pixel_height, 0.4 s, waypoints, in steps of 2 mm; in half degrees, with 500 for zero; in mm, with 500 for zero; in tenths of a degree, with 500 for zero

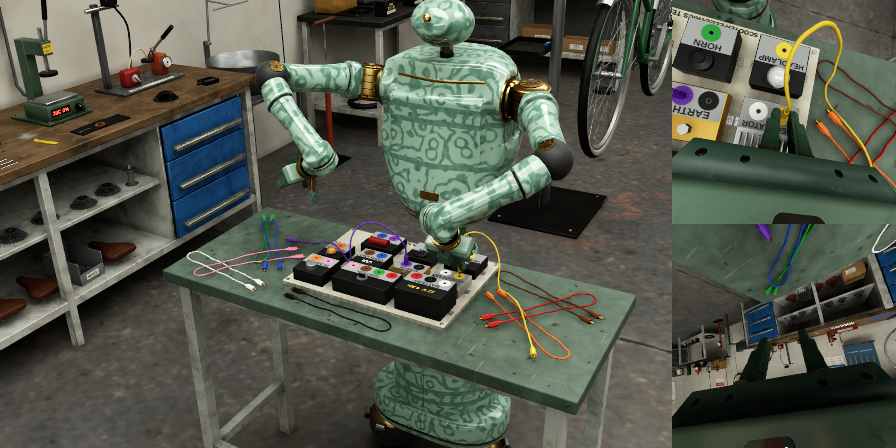R -174 823 2000, -48 58 66, -81 -1 -59, 40. L 265 942 1692, 30 83 47, 84 0 -54, 11. Base. Camera 1877, -2 43 90, 100 5 0

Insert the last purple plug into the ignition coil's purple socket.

R293210484500500500500 L457267463500500500489 B500500500
